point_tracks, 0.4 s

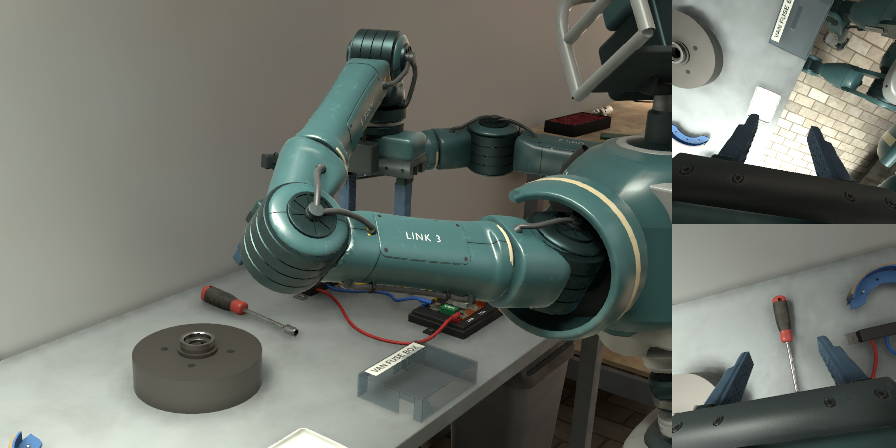R -132 44 1510, -45 65 61, 64 -24 73, 80. L 47 2 1091, -2 95 31, 88 17 -45, 60. Base. Camera 652, 2 -95 -31
0: (287.5, 201.9, 1.437)
1: (237.3, 256.3, 1.474)
2: (278.2, 241.4, 1.546)
10: (375.9, 130.0, 1.054)
11: (402.1, 230.4, 1.073)
12: (344.2, 219.7, 1.109)
base: (0.000, 0.000, 0.000)

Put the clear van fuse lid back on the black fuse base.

0: (324.6, 175.4, 1.440)
1: (284.3, 240.6, 1.468)
2: (311.2, 217.1, 1.548)
10: (376.0, 130.1, 1.054)
11: (402.2, 230.5, 1.074)
12: (344.3, 219.7, 1.110)
